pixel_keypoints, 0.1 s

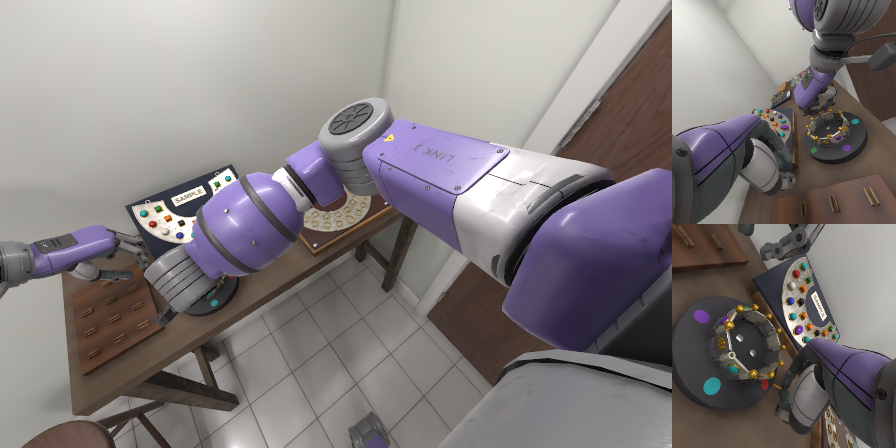R -197 82 565, 37 37 86, -55 -65 52, 0, tips 17 36 106, 19 54 107, 7 44 69, -10 41 61. L -385 83 490, 12 48 87, -60 73 -32, 15, tips 15 -32 124, 23 -62 125, 6 -62 125, -10 -40 66. Base. Head -34 52. Camera 510, 0 -62 -79

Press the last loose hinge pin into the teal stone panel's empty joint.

R365525488409559491406549491t500502499i500499500m500500500r500500500 L234524500291573502304555498t500500500i500500500m500500500r500500500
